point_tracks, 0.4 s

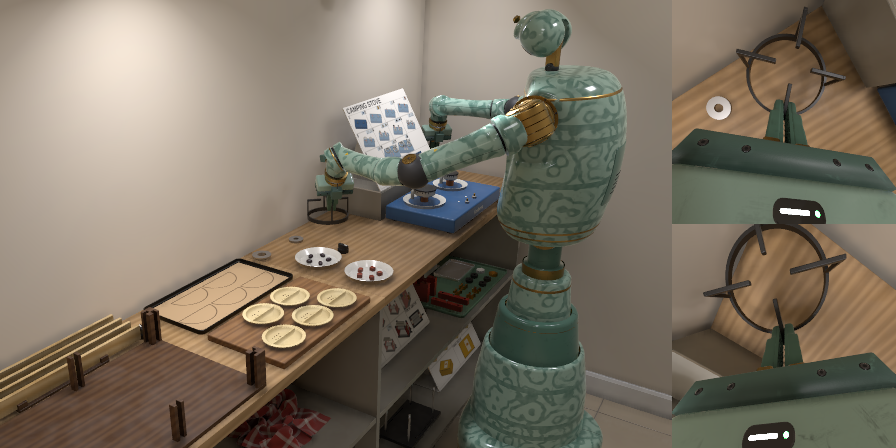R 381 -276 2731, -6 81 59, 98 -7 20, 5. L -14 -56 2178, -10 65 75, 98 -7 19, 4. Base. Camera 1706, 0 -93 -37
0: (436.1, 125.9, 2.660)
1: (428.8, 153.2, 2.728)
2: (434.7, 152.8, 2.733)
10: (334.2, 178.2, 2.088)
11: (334.2, 204.8, 2.180)
12: (326.6, 205.3, 2.175)
base: (0.000, 0.000, 0.000)

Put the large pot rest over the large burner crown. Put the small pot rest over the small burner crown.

0: (445.7, 98.4, 2.604)
1: (437.6, 127.0, 2.671)
2: (442.2, 126.6, 2.677)
10: (340.2, 141.2, 2.045)
11: (338.8, 169.8, 2.137)
12: (332.3, 170.2, 2.133)
